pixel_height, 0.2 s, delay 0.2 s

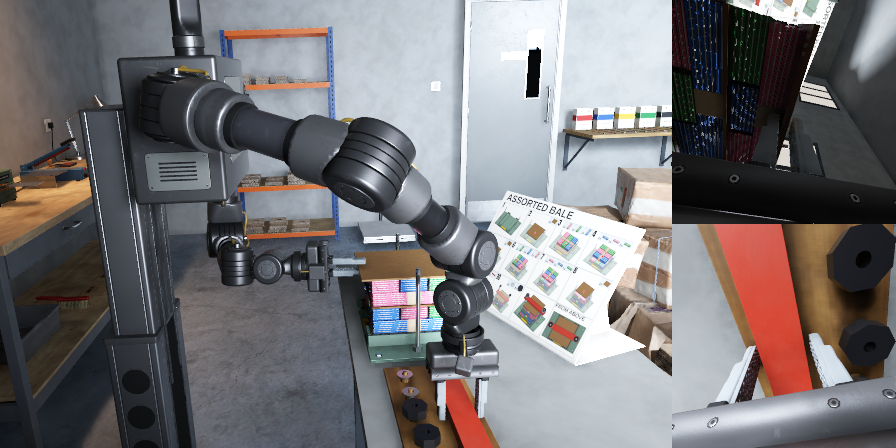R 193 561 809, 0 100 0, -100 0 -5, 55. L 41 425 1168, 100 0 -8, 0 -100 0, 13. Base. Camera 583, -1 27 96, 100 3 0

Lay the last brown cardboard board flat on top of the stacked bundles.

R459409022 L348265159 B500500500
